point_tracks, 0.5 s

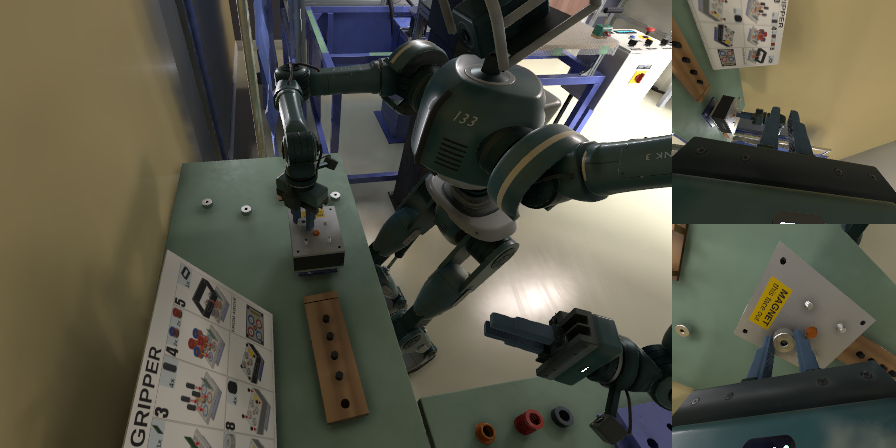R -78 -6 826, -3 68 73, 83 42 -36, 28. L 219 139 466, -95 -25 18, 5 -69 -72, 13. Base. Camera 728, 4 -68 -73
0: (300.6, 182.0, 0.739)
1: (294.6, 216.1, 0.835)
2: (310.6, 224.6, 0.818)
10: (591.8, 353.8, 0.445)
11: (500.8, 319.6, 0.455)
12: (491.4, 331.1, 0.478)
base: (0.000, 0.000, 0.000)

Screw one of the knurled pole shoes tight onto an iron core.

0: (300.5, 182.1, 0.738)
1: (303.3, 217.4, 0.833)
2: (301.9, 223.4, 0.820)
10: (591.8, 353.7, 0.445)
11: (500.8, 319.5, 0.455)
12: (491.4, 331.0, 0.478)
